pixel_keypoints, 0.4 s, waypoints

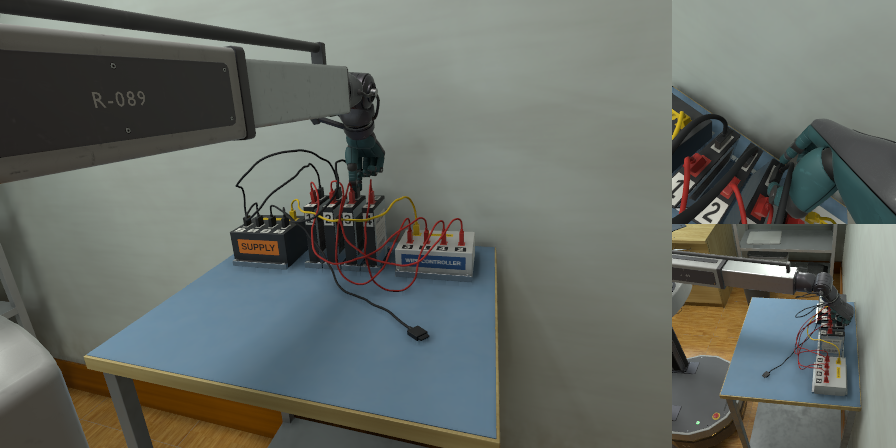R 49 -87 926, -5 97 22, 35 -19 92, 12, tips 15 26 122, 15 69 123, 6 37 87, -9 32 79, -18 32 70. Base. Camera 386, -9 -95 -31

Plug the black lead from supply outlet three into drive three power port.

R523364500519443506521442494t501510499i501493499m500500500r500499499l500500500 B500500500
